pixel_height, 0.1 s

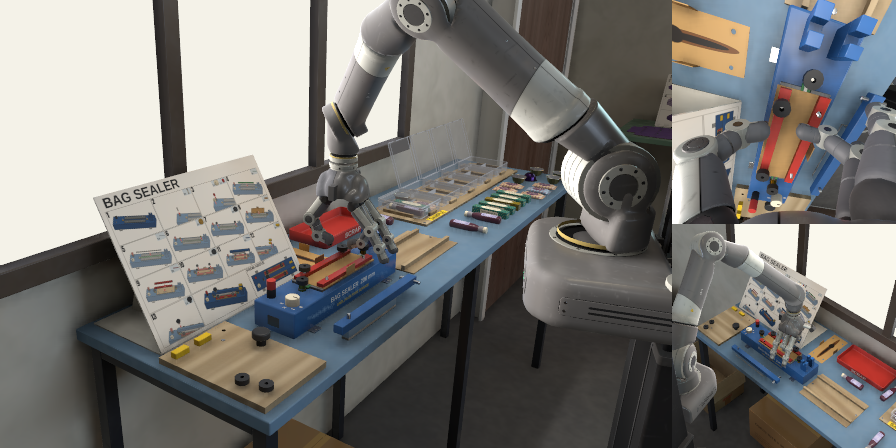R 24 512 1286, 0 100 0, 93 0 -38, 31, tips 0 -29 157, 30 110 168, 0 25 160, -30 109 168. Base. Camera 595, 1 34 94, 100 -3 0

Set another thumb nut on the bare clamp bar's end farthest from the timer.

R333251088500490500499t500501500i500512491m500500500r500513491 B500500500
